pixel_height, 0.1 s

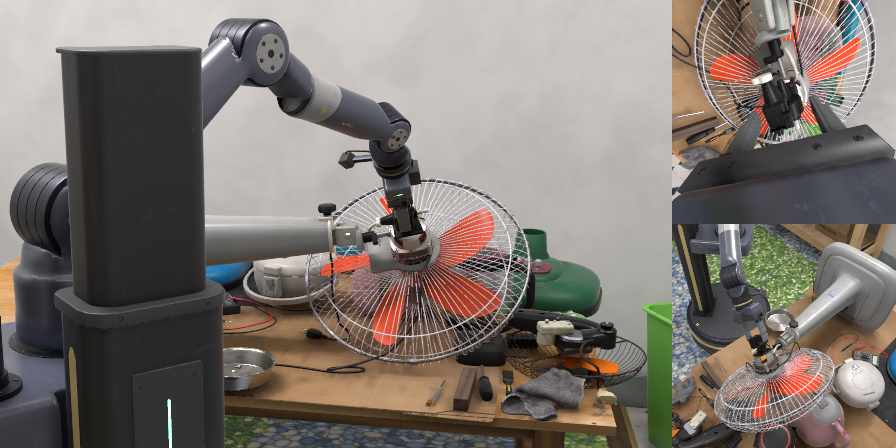R 129 374 1784, 18 77 61, -10 -60 79, 72. Camera 683, 0 22 98, 100 -1 0

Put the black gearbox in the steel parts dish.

R402214295500500500500
